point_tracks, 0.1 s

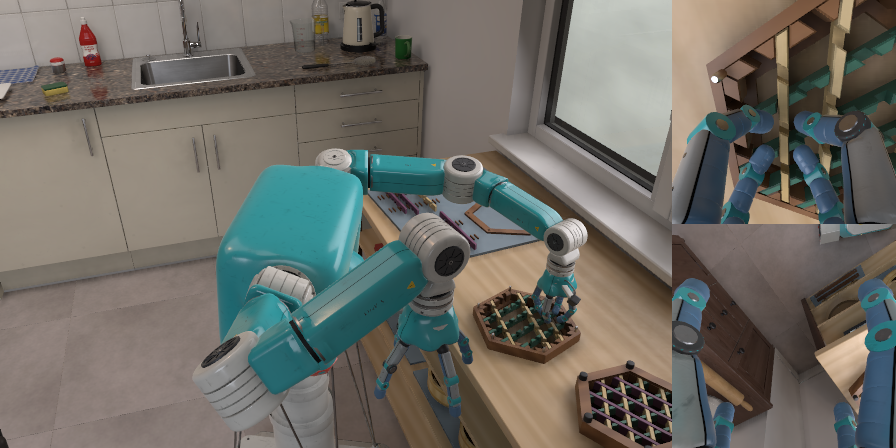R 127 212 870, 3 86 51, 90 -24 36, 126, tips 0 -73 123, 72 0 123, 0 72 123, -72 0 123. L 507 213 1440, 4 86 50, -65 40 -64, 26, tips 0 20 123, 20 0 123, 0 -20 123, -20 0 123. Base. Camera 974, -3 -86 -51
0: (428.7, 305.8, 0.809)
1: (379.2, 390.0, 0.844)
2: (466.6, 356.2, 0.896)
3: (0.000, -0.073, 0.123)
4: (0.072, 0.000, 0.123)
5: (0.000, 0.072, 0.123)
6: (-0.072, 0.000, 0.123)
10: (558.1, 271.4, 1.380)
11: (546.5, 318.3, 1.425)
12: (554.8, 308.6, 1.455)
13: (0.000, 0.020, 0.123)
14: (0.020, 0.000, 0.123)
15: (0.000, -0.020, 0.123)
16: (-0.020, 0.000, 0.123)
base: (0.000, 0.000, 0.000)

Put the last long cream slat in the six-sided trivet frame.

0: (428.4, 305.7, 0.809)
1: (379.1, 390.0, 0.844)
2: (466.5, 356.1, 0.896)
10: (557.4, 261.5, 1.376)
11: (545.7, 309.0, 1.421)
12: (554.2, 299.4, 1.451)
